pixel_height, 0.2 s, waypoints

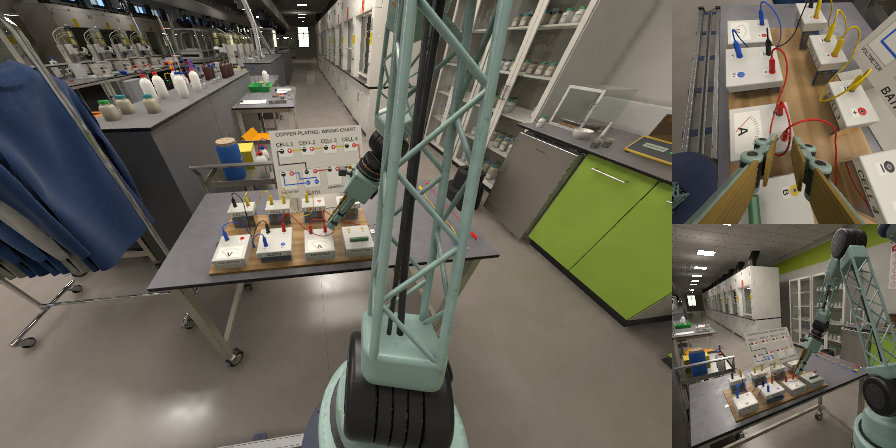R -11 525 666, -47 88 9, 19 0 98, 26. Base. Camera 645, 0 63 78, 100 0 0

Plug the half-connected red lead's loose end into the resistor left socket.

R337203197497482475500 B500500500
